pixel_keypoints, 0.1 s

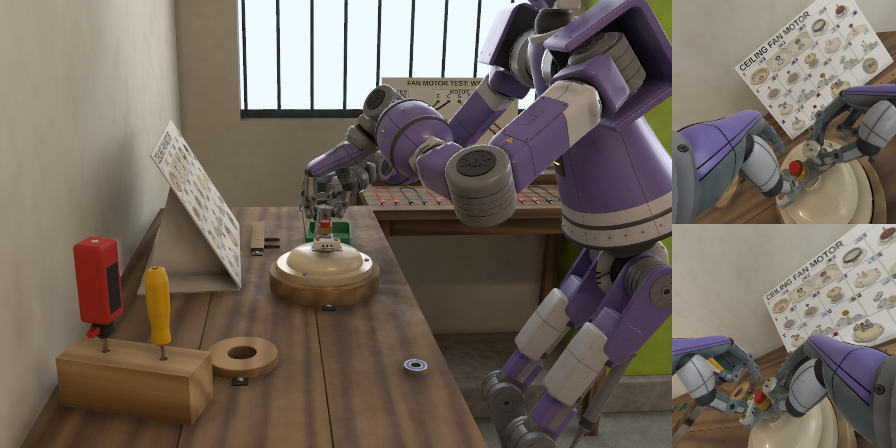R -26 -24 1366, -3 63 -78, -100 -2 3, 17, tips 15 28 124, 24 61 125, 6 60 125, -10 43 55. L -20 -24 1304, -4 96 29, 100 3 7, 23, tips 15 -20 124, 15 -73 125, 7 -44 74, -10 -41 66. Base. Camera 509, 1 -96 -29

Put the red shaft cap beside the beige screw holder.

R488428500491480500481480499t501508498i499493498m500498499r500500500 L491385500498480500479479500t500500500i500500500m500500500r500500500 B500500500
